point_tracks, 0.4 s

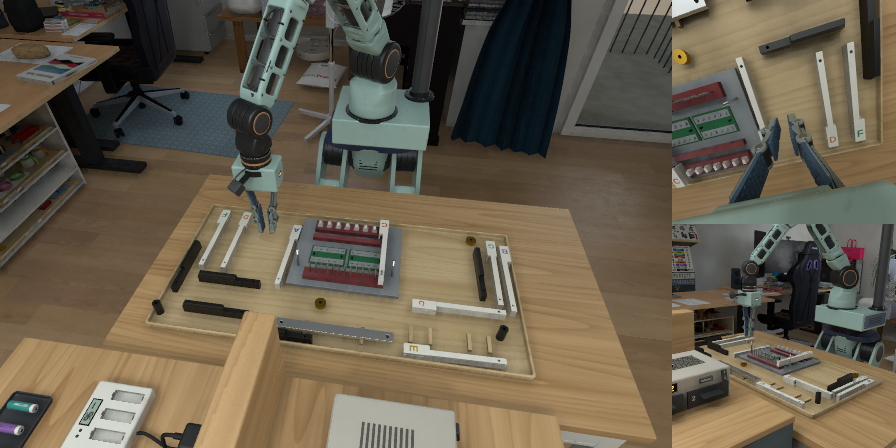R -167 0 1016, 1 74 68, -99 -10 12, 16. Base. Camera 779, 0 -74 -68
0: (259.3, 183.0, 0.935)
1: (272.9, 223.8, 1.014)
2: (258.4, 222.3, 1.018)
base: (0.000, 0.000, 0.000)

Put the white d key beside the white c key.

0: (225.6, 187.8, 0.961)
1: (241.1, 227.3, 1.039)
2: (227.0, 225.8, 1.044)
